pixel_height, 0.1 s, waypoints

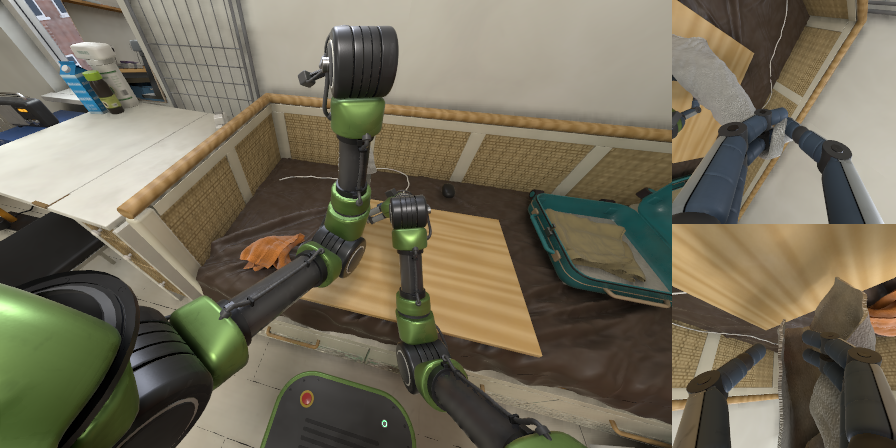R 125 516 521, -39 74 54, -76 7 -65, 40, tips 0 -29 145, 12 28 146, -12 28 147. L 22 179 542, 4 69 72, -25 -69 67, 0, tips 0 4 145, 12 -4 147, -12 -5 147. Base. Head 14 48. Camera 719, 0 74 67, 100 0 0

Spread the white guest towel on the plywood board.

R374210203500499500501t500500500i500500500m500500500 L345095540500501499500t500470480i500524486m500523487 B500500500 E499500
